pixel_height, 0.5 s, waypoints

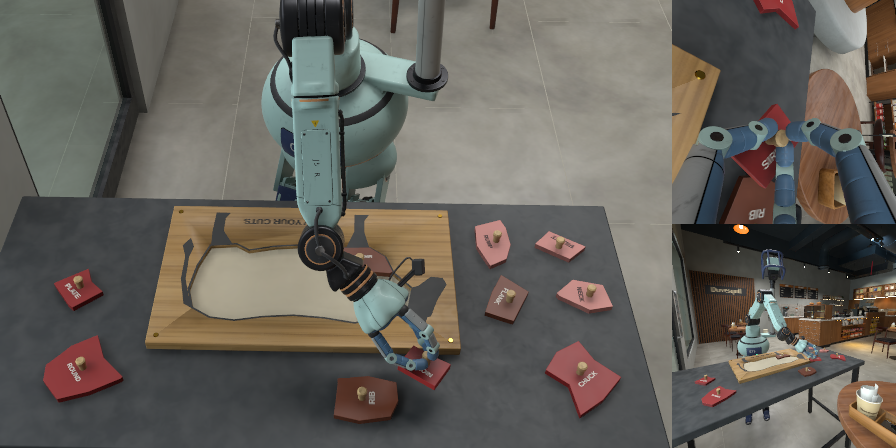R 151 1124 734, 69 57 -45, -24 -41 -88, 12, tips 0 -16 146, 9 5 144, -13 8 146. Base. Camera 1194, 0 74 67, 100 0 0

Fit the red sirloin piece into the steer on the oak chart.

R384333079500568501488t500507497i497499499m505493496
